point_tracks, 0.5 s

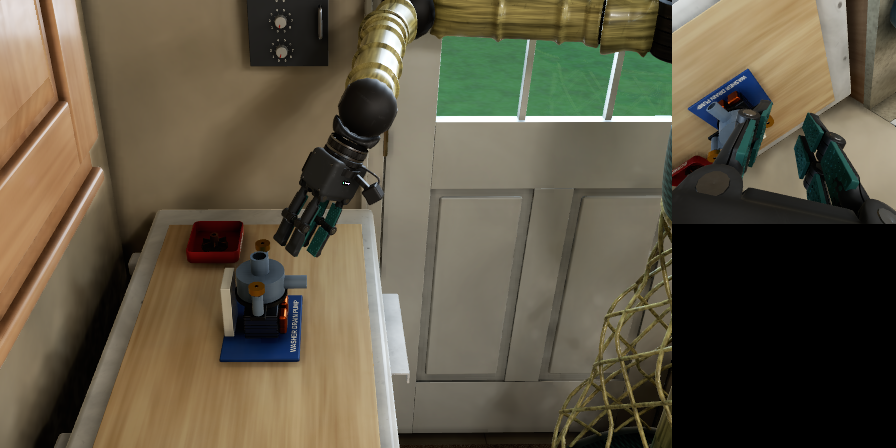R -55 23 1178, -44 85 29, -61 -5 -79, 40. Base. Camera 1738, 0 -86 -51
0: (333.6, 171.6, 1.143)
1: (311.8, 238.5, 1.201)
2: (287.1, 237.2, 1.154)
base: (0.000, 0.000, 0.000)

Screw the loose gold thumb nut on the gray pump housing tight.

0: (339.9, 170.7, 1.140)
1: (315.5, 237.6, 1.197)
2: (291.3, 235.3, 1.149)
